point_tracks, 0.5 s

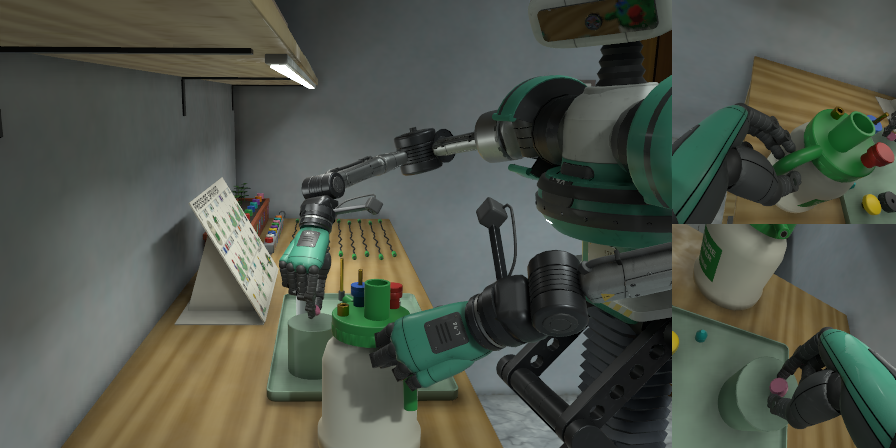R -38 146 1064, 1 98 22, -30 21 -93, 8, tips 15 30 124, 16 63 126, 6 45 64, -10 42 58, -22 42 53. L 86 150 737, -9 40 91, 96 -21 18, 21, tips 15 -29 124, 24 -65 125, 6 -65 125, -10 -41 66, -22 -40 59. Base. Camera 474, 1 -98 -20
0: (311.9, 239.7, 1.038)
1: (316.0, 303.6, 1.077)
2: (310.6, 309.1, 1.051)
3: (0.015, 0.030, 0.124)
4: (0.016, 0.063, 0.126)
5: (0.006, 0.045, 0.064)
6: (-0.010, 0.042, 0.058)
7: (-0.022, 0.042, 0.053)
10: (428.8, 322.4, 0.627)
11: (422.1, 342.7, 0.741)
12: (390.3, 351.0, 0.733)
13: (0.015, -0.029, 0.124)
14: (0.024, -0.065, 0.125)
15: (0.006, -0.065, 0.125)
16: (-0.010, -0.041, 0.066)
17: (-0.022, -0.040, 0.059)
base: (0.000, 0.000, 0.000)

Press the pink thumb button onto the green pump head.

0: (287.4, 242.9, 1.052)
1: (314.2, 304.6, 1.073)
2: (310.4, 308.4, 1.055)
3: (0.016, 0.039, 0.122)
4: (0.017, 0.055, 0.124)
7: (-0.021, 0.041, 0.053)
10: (428.7, 322.4, 0.627)
11: (422.1, 342.7, 0.741)
12: (390.3, 350.9, 0.733)
13: (0.015, -0.028, 0.124)
16: (-0.010, -0.041, 0.065)
